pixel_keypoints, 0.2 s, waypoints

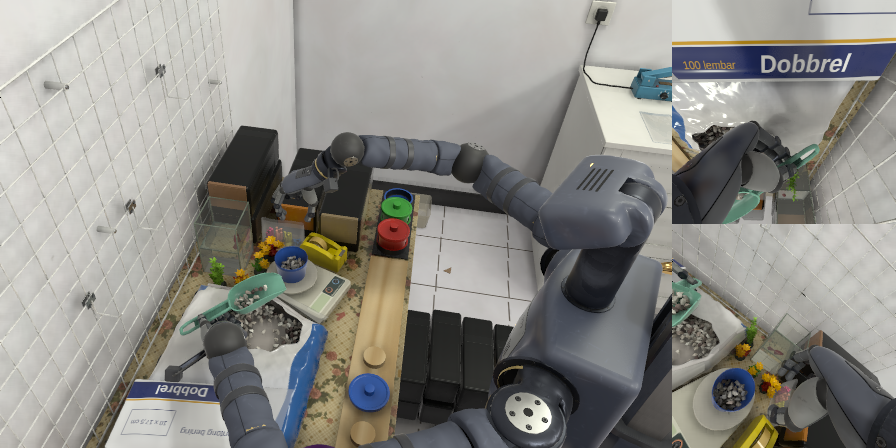R -97 -21 1293, -8 75 66, -99 -16 5, 44, tips 15 17 124, 24 76 125, 6 77 125, -9 40 66, -21 39 60. L -273 202 1141, -51 -45 74, -27 -73 -63, 0, tips 20 -40 124, 22 -53 125, 4 -51 126, -12 -50 120, -27 -51 109. Base. Camera 1044, 3 -74 -67

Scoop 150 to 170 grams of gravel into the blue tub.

R460423500473488500443481500t500499500i500499500m500500500r500501500l500500499 L395676511369620504371630504t495471485i498519490m500508495r501506498l499501500 B500500500
